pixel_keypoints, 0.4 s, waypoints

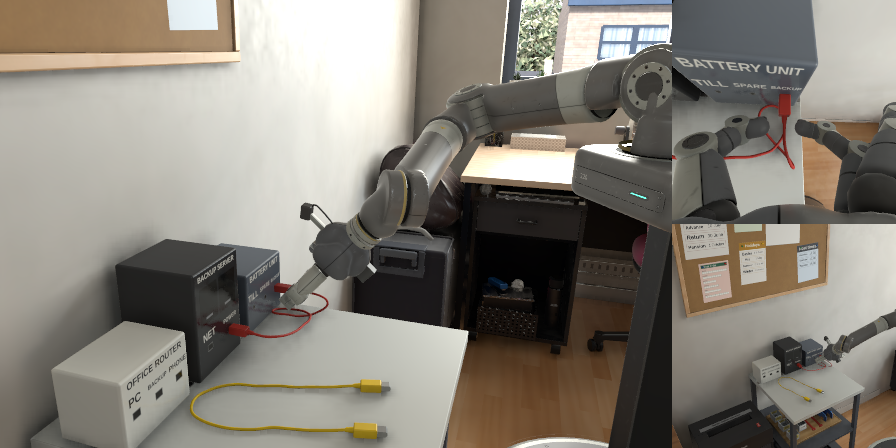R -73 122 1021, -64 58 50, 35 -36 86, 31, tips 0 -30 158, 30 125 157, 0 24 160, -30 125 157. Base. Camera 468, 1 -95 -30

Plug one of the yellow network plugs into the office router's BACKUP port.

R529516467479596438479576439t500504499i500501499m500500500r500501499
